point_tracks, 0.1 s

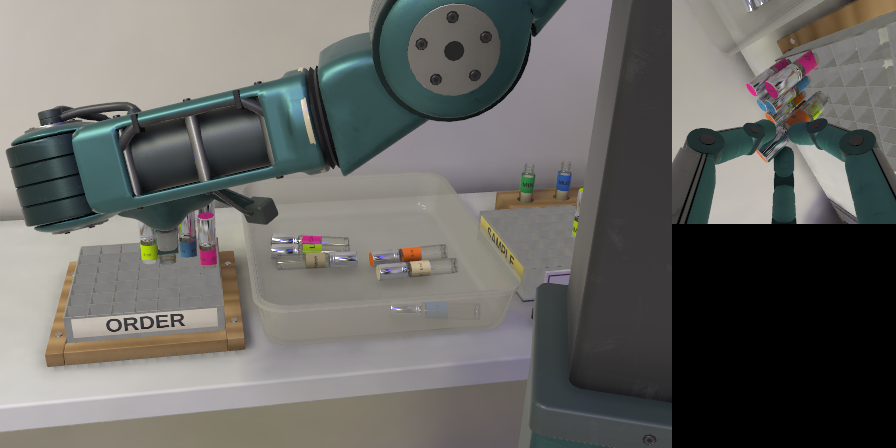R -168 -19 775, -18 23 96, -77 58 -29, 15, tips 0 -17 152, 12 7 150, -15 9 152. Base. Camera 427, 1 -90 -43
0: (158.4, 166.7, 0.660)
1: (176.7, 193.2, 0.780)
2: (146.4, 214.0, 0.770)
3: (0.000, -0.017, 0.152)
4: (0.012, 0.007, 0.150)
5: (-0.015, 0.009, 0.152)
base: (0.000, 0.000, 0.000)

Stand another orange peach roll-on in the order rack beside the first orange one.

0: (158.4, 168.9, 0.661)
1: (170.2, 199.5, 0.779)
2: (152.9, 211.4, 0.773)
3: (0.000, -0.014, 0.151)
4: (0.011, 0.006, 0.150)
5: (-0.011, 0.005, 0.150)
